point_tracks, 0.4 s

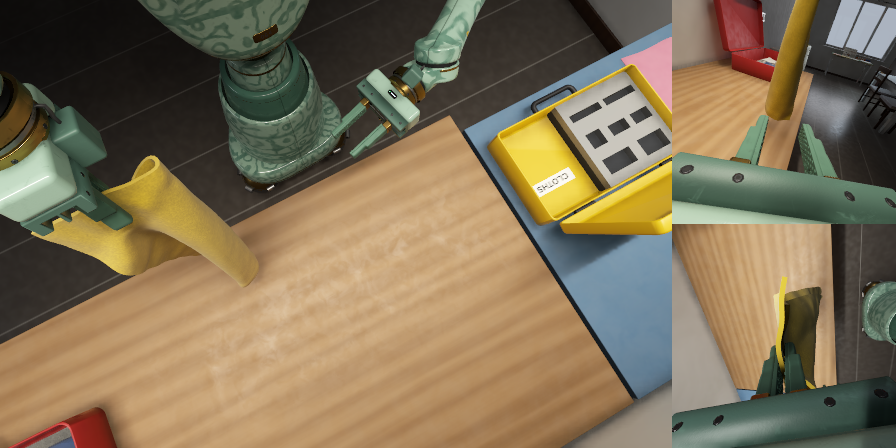R -224 -12 388, 13 43 89, -49 -76 43, 5. L 20 -146 677, -74 67 7, -66 -74 16, 39. Base. Camera 874, -1 -20 -98
0: (8.0, 136.8, 0.280)
1: (116.7, 220.6, 0.382)
2: (110.8, 202.4, 0.393)
10: (397.4, 93.5, 0.669)
11: (335.6, 128.9, 0.682)
12: (357.6, 152.4, 0.673)
base: (0.000, 0.000, 0.000)

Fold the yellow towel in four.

0: (8.3, 139.1, 0.280)
1: (116.8, 221.3, 0.383)
2: (111.3, 204.6, 0.393)
10: (397.5, 94.2, 0.669)
11: (335.7, 129.6, 0.682)
12: (357.7, 153.0, 0.673)
base: (-0.069, 0.012, -0.002)
